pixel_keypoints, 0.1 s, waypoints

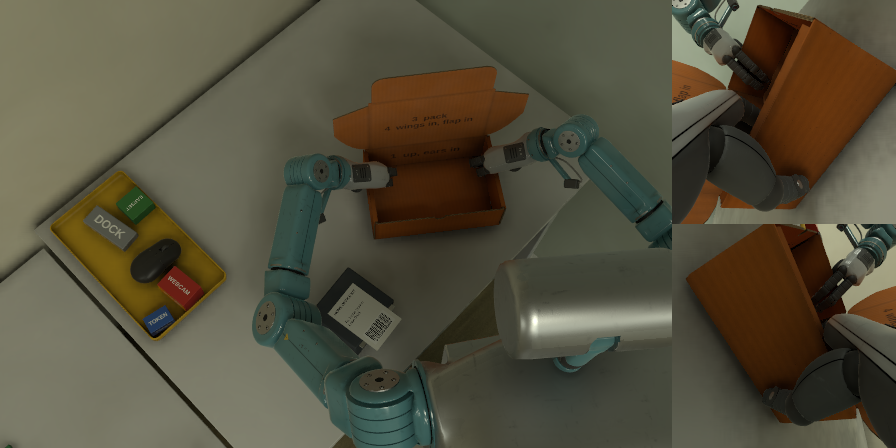R 316 -117 1569, -15 8 99, -98 15 -16, 3, tips 17 38 123, 22 56 124, 4 56 124. L 75 -86 1554, 11 4 99, -98 14 10, 20, tips 15 -28 124, 21 -63 124, 4 -63 123. Base. Camera 2180, -1 -40 -92

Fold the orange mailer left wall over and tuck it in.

R669402500652415499644416500t502527486i498484492m500492496 L535426500524439500550433500t500505500i500491501m500491501 B500500500
